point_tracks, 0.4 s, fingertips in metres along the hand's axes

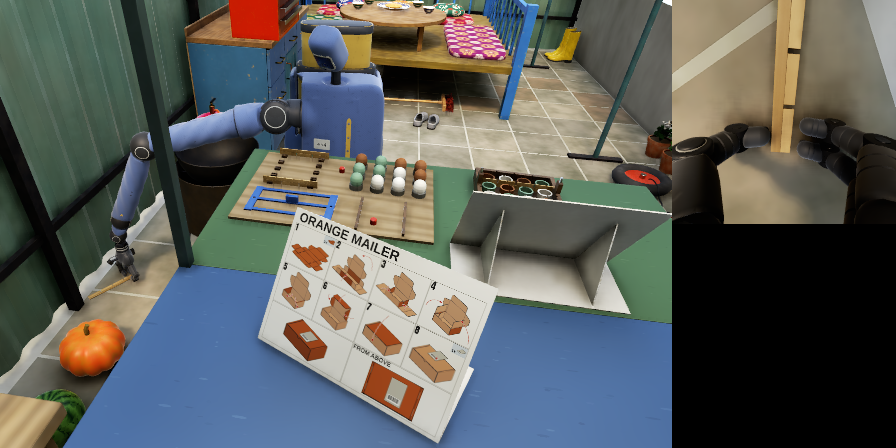R -1039 266 2309, -4 81 58, -74 -41 52, 32, tips 0 -28 158, 15 27 160, -15 27 160. Base. Camera 1604, 3 -81 -59
0: (124.3, 257.3, 2.239)
1: (132.4, 277.9, 2.295)
2: (127.1, 273.0, 2.323)
3 thumb: (0.000, -0.028, 0.158)
4 index: (0.015, 0.027, 0.160)
5 middle: (-0.015, 0.027, 0.160)
base: (0.000, 0.000, 0.000)

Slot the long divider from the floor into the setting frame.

0: (124.7, 257.8, 2.239)
1: (132.3, 278.0, 2.298)
2: (128.0, 273.9, 2.320)
3 thumb: (0.000, -0.024, 0.158)
4 index: (0.015, 0.020, 0.160)
5 middle: (-0.015, 0.021, 0.160)
